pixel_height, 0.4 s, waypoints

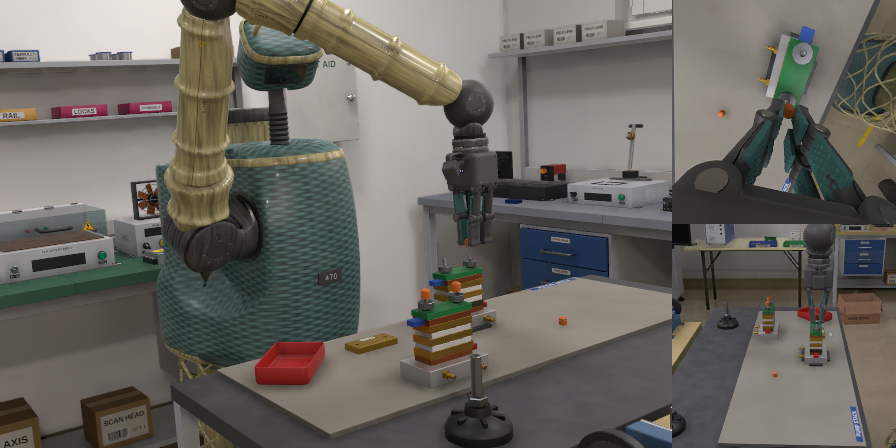R 234 241 1380, 1 100 0, -56 0 83, 13. Camera 410, -1 15 99, 100 6 0

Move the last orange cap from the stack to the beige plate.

R479229177500500500487
